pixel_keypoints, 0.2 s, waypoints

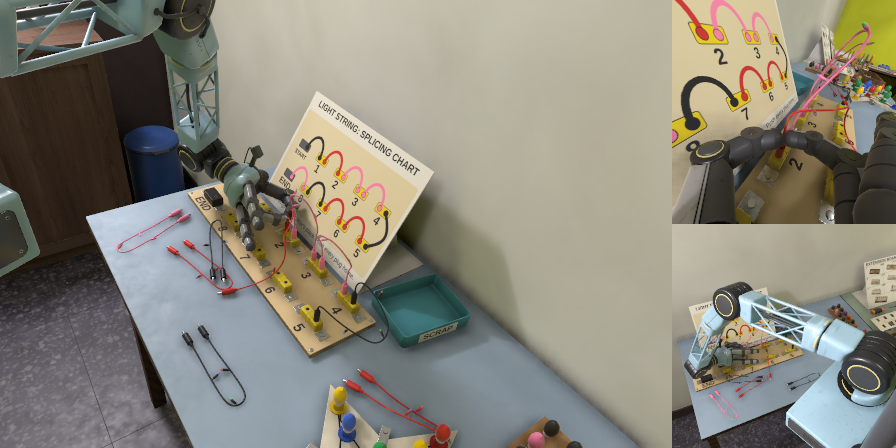R -106 -14 1115, 78 58 -21, -48 36 -80, 0, tips 0 -13 158, 30 120 162, 0 9 160, -30 119 162. Base. Camera 751, 9 -79 -61

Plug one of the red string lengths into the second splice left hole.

R413444500457485506448493494t500491500i500504496m500511500r500505495 B500500500
